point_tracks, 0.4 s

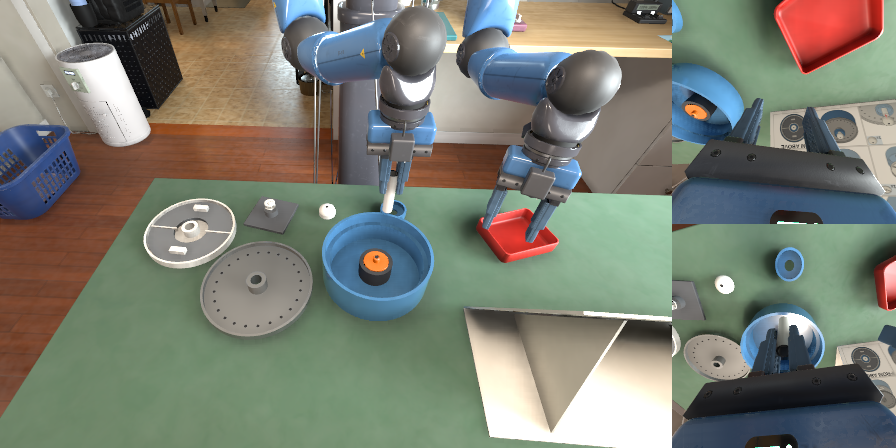R 94 -68 573, 0 69 73, 100 4 -3, 17. L 285 3 553, -10 80 59, 91 32 -27, 57. Base. Camera 524, 1 -68 -73
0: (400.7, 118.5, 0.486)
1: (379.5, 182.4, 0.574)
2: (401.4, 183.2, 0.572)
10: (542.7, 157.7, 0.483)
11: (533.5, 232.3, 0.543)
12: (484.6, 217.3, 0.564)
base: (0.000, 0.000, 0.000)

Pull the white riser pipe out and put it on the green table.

0: (381.0, 114.1, 0.547)
1: (369.1, 172.4, 0.635)
2: (379.8, 172.8, 0.634)
10: (576.8, 167.1, 0.462)
11: (562.0, 227.1, 0.548)
12: (514.1, 225.1, 0.551)
